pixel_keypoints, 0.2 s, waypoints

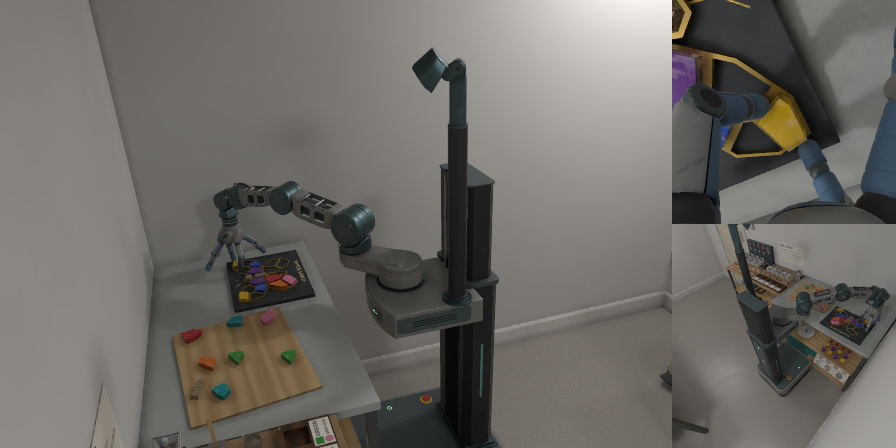R -387 145 2213, 8 91 41, -51 -31 80, 47, tips 0 -32 157, 115 0 145, 0 34 158, -115 0 145. Base. Camera 1042, -8 -91 -41

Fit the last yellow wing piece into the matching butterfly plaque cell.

R395507497404555495397544500t500493500i505500497m500506500r496500497 B500500500
